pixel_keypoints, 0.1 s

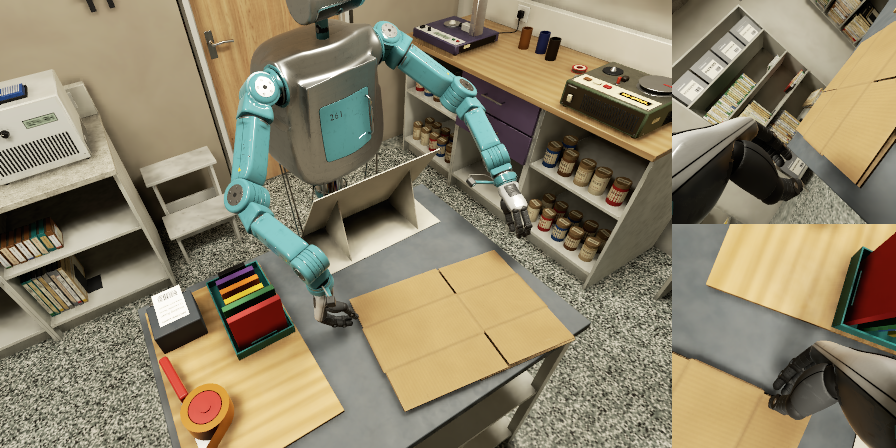R 37 241 1067, 80 39 45, -59 62 52, 9, tips 15 35 125, 21 58 125, 4 59 125. L 521 19 1206, 26 90 36, -13 -34 93, 29, tips 15 -25 124, 21 -69 126, 4 -69 125. Base. Camera 972, -7 -72 -69

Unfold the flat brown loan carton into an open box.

R476615511518633505509643510t500500500i500500500m500500500 L672470512670525505684532498t500501501i500500500m500500500 B500500500
